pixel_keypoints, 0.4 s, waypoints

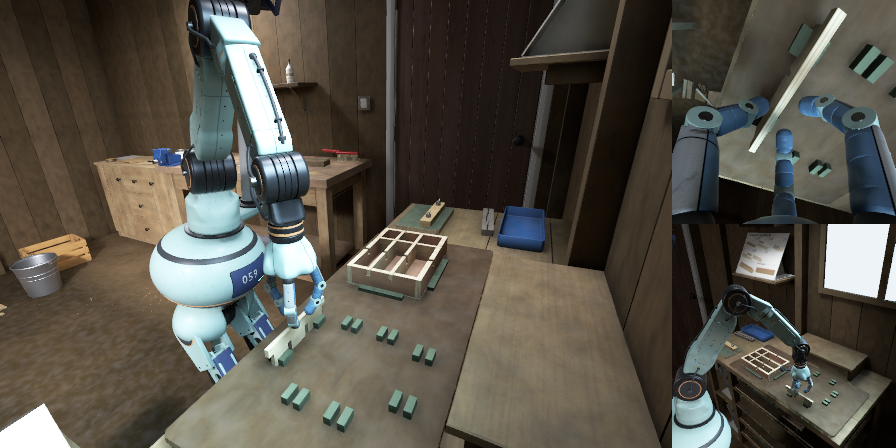R -73 161 620, 6 93 35, 87 13 -48, 33, tips 0 -25 147, 21 12 147, -21 12 147. Base. Camera 451, -5 -93 -36

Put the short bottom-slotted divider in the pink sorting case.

R454558512453639505468647518t500509500i493496500m507496500 B500500500
